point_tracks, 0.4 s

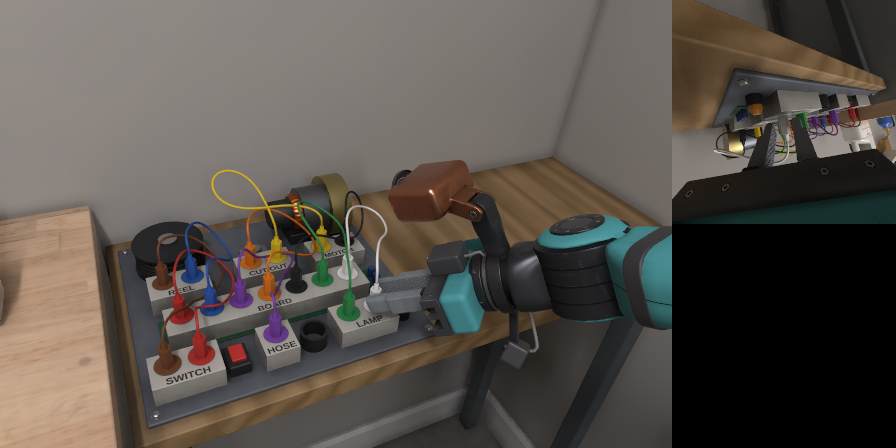R 56 83 611, -81 19 56, -40 51 -76, 24. Camera 461, 5 -82 -57
0: (481.1, 280.7, 0.545)
1: (388.5, 282.6, 0.628)
2: (376.0, 305.3, 0.595)

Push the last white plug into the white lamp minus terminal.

0: (495.1, 275.4, 0.534)
1: (399.2, 278.5, 0.618)
2: (387.2, 301.3, 0.584)
